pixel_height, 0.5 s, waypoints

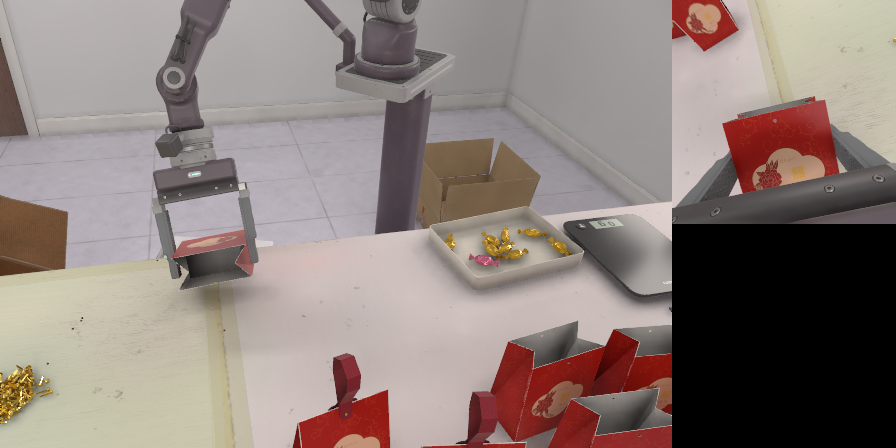R -160 501 652, 20 88 -43, -97 13 -19, 102. Camera 581, 2 55 84, 100 -3 0

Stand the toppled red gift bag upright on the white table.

R283261098427475474499
